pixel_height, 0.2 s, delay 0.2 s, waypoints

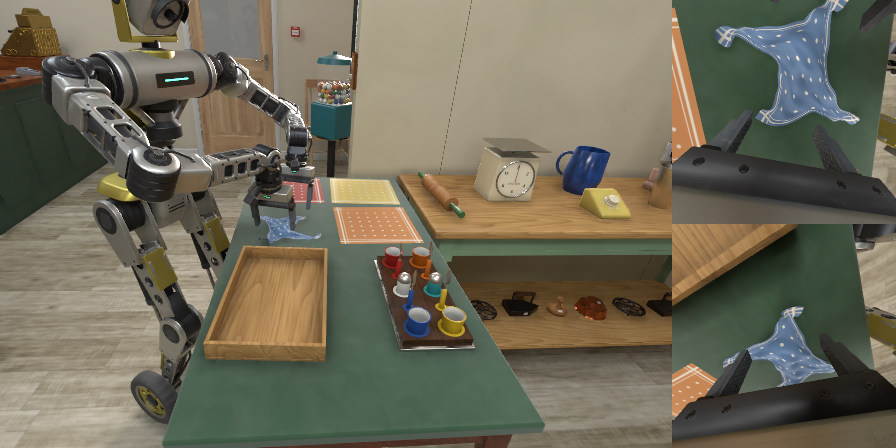R -152 490 927, 5 98 19, -98 1 21, 95. L -113 490 1067, -4 98 -19, -98 0 19, 85. Base. Camera 543, 2 46 89, 100 -4 0

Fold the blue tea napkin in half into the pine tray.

R268221051509531498500 L297205052491531502500 B500500500
